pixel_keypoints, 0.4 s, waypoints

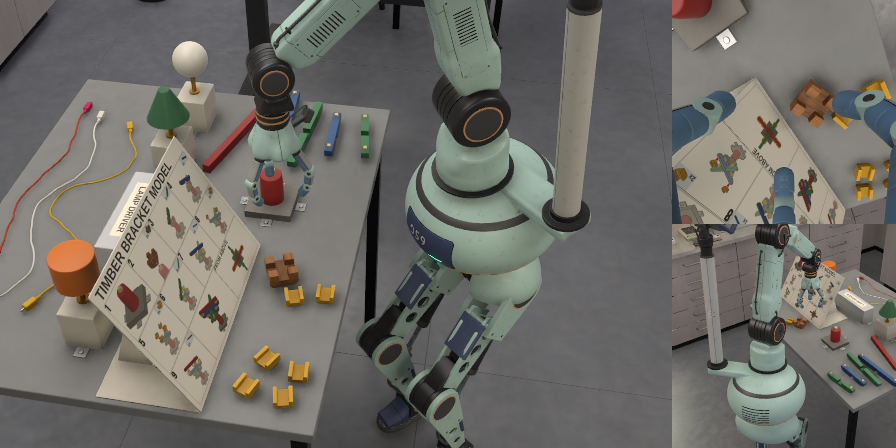R -111 -71 1620, 0 73 68, 33 64 -69, 79, tips 0 -48 146, 41 24 147, -41 24 147. Base. Camera 1225, -1 -73 -68

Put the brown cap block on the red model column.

R448425503445472505457526501t500500500i500500500m500500500 B500500500
